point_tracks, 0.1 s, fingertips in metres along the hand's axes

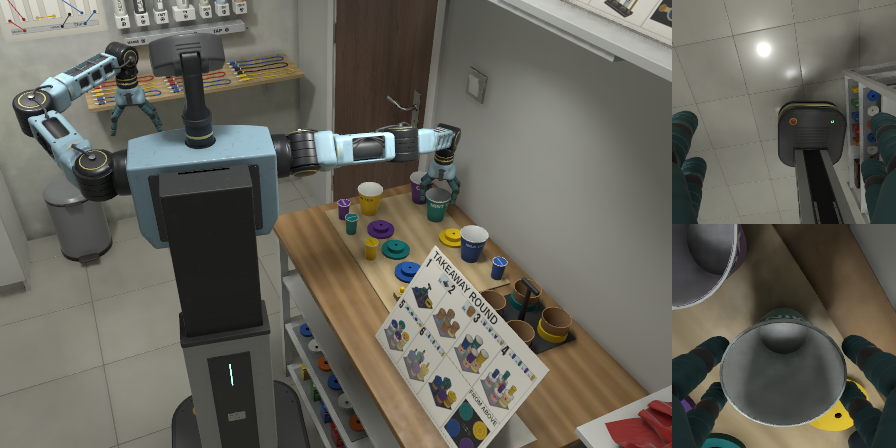R 332 -90 1954, -2 79 61, 97 15 -17, 75, tips 19 -44 131, 19 47 131, -19 47 131, -19 -48 132. L -597 -290 1804, -2 79 61, 97 -13 20, 112, tips 19 66 131, 19 -66 131, -19 -66 131, -19 66 131. Base. Camera 1207, 2 -79 -61
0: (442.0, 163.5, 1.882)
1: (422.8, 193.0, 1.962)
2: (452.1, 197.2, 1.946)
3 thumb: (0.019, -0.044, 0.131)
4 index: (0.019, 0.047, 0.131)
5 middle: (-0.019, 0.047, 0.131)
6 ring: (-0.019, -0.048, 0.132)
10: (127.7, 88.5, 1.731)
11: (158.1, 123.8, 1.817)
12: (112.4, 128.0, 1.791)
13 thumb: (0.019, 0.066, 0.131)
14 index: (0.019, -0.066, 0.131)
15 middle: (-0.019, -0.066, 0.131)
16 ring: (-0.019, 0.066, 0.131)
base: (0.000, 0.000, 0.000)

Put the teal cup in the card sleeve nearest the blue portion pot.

0: (442.0, 163.6, 1.882)
1: (425.5, 193.5, 1.961)
2: (449.5, 196.9, 1.948)
3 thumb: (0.019, -0.037, 0.131)
4 index: (0.019, 0.036, 0.131)
5 middle: (-0.019, 0.038, 0.131)
6 ring: (-0.019, -0.038, 0.132)
10: (127.6, 88.6, 1.731)
11: (157.9, 123.8, 1.816)
12: (112.2, 128.0, 1.791)
